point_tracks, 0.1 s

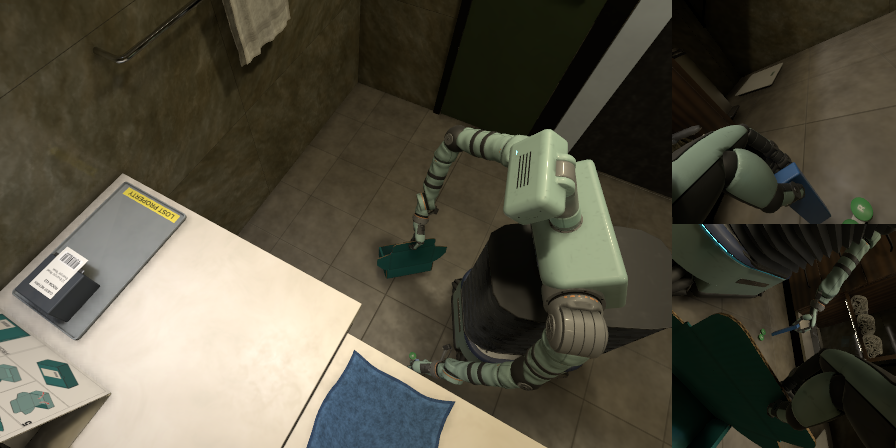R 316 85 1622, -32 50 80, 9 86 -50, 0, tips 12 34 104, 17 43 105, 4 44 104. L 314 541 1515, 3 22 97, 100 -8 -1, 10, tips 13 -27 104, 18 -49 105, 3 -50 105. Base. Camera 1757, -2 -49 -87
0: (425.4, 229.3, 1.526)
1: (410.4, 241.3, 1.627)
2: (411.3, 245.5, 1.617)
3: (0.012, 0.034, 0.104)
4: (0.017, 0.043, 0.105)
5: (0.004, 0.044, 0.104)
10: (421.6, 366.3, 1.398)
11: (419.5, 361.8, 1.514)
12: (411.9, 362.4, 1.515)
13: (0.013, -0.027, 0.104)
14: (0.018, -0.049, 0.105)
15: (0.003, -0.050, 0.105)
base: (0.000, 0.000, 0.000)

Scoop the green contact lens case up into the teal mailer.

0: (424.2, 220.0, 1.549)
1: (409.5, 232.5, 1.650)
2: (410.5, 236.6, 1.640)
3: (0.015, 0.059, 0.091)
4: (0.016, 0.026, 0.096)
5: (0.004, 0.038, 0.101)
10: (421.7, 366.3, 1.398)
11: (418.3, 361.9, 1.515)
12: (413.2, 362.3, 1.515)
13: (0.016, -0.048, 0.096)
14: (0.017, -0.034, 0.099)
15: (0.004, -0.043, 0.102)
